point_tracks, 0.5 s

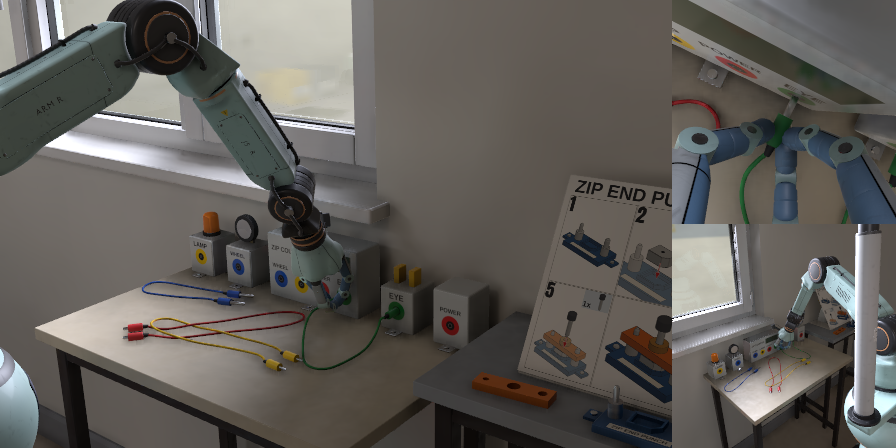R -5 137 1577, 26 74 62, 75 25 -61, 5, tips 0 -17 145, 3 5 145, -6 6 142. Base. Camera 653, -3 -95 -30
0: (313.5, 251.3, 1.503)
1: (327.0, 297.3, 1.585)
2: (337.4, 301.5, 1.570)
3: (0.000, -0.017, 0.145)
4: (0.003, 0.005, 0.145)
5: (-0.006, 0.006, 0.142)
base: (0.000, 0.000, 0.000)

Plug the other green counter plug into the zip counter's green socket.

0: (323.3, 247.7, 1.522)
1: (330.9, 290.5, 1.613)
2: (352.8, 299.2, 1.581)
3: (0.000, 0.013, 0.125)
4: (-0.029, -0.017, 0.107)
5: (0.023, -0.014, 0.113)
